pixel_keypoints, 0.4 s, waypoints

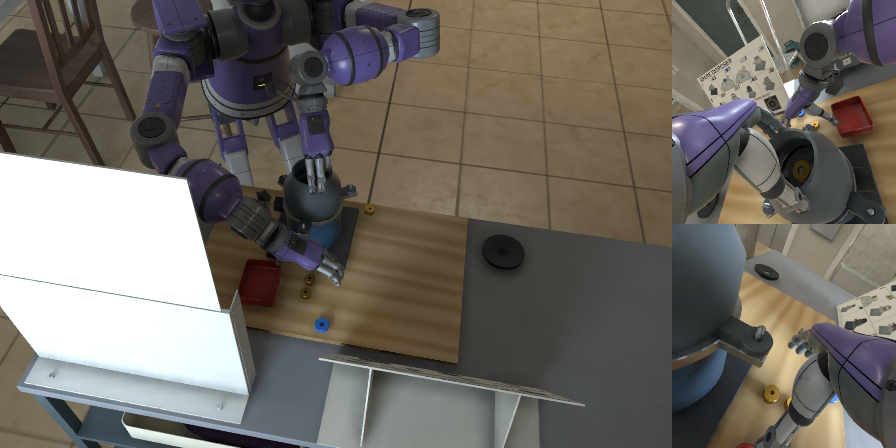R -60 99 1339, 3 54 84, 98 16 -14, 96, tips 15 -22 117, 21 116 118, 4 117 119, -12 118 115. L -53 -113 1310, -1 65 76, -21 -74 64, 86, tips 15 5 124, 24 -96 125, 6 -96 125, -10 -40 66. Base. Camera 1148, 1 -65 -76

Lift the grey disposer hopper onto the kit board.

R468523500t500499499i500501500m500500500r500500500 L474359500472401495479442505t502457498i499517502m500517499r500500495 B500500500
